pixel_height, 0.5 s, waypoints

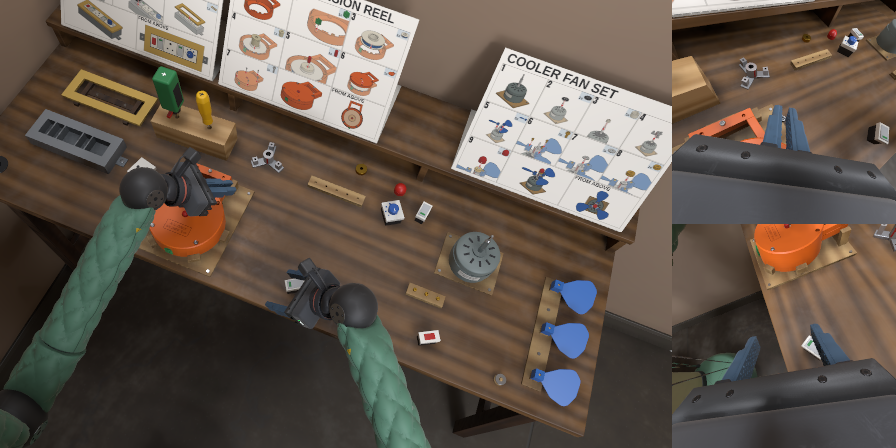R -15 1100 358, -63 69 36, 50 0 86, 72. L -146 1087 587, 68 62 39, 50 1 -87, 8. Base. Camera 1201, 8 90 42, 100 -9 0

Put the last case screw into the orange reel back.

R282289101 L214194100500500500492 B500500500
